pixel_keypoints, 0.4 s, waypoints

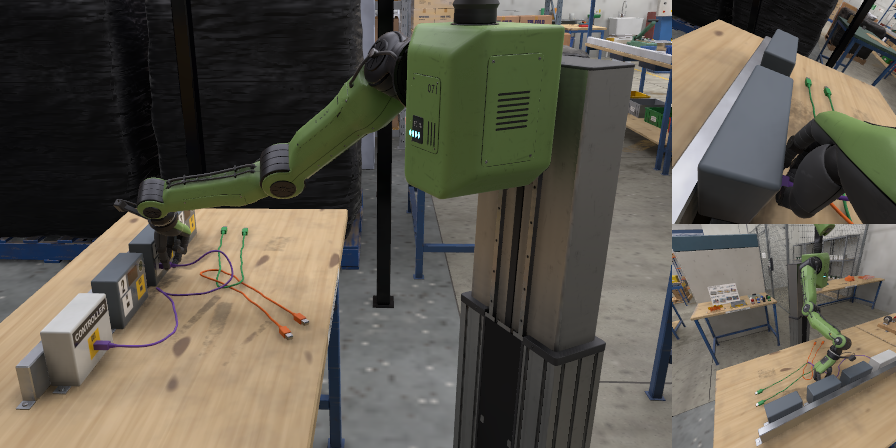R -401 92 1496, -16 93 34, 27 -29 92, 8, tips 10 38 123, 25 60 126, 4 61 126, -10 43 56. Base. Camera 645, -2 -94 -35

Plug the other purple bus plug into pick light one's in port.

R336486500332558505336553500t508524489i496482493m501483492r500499500 B501500502
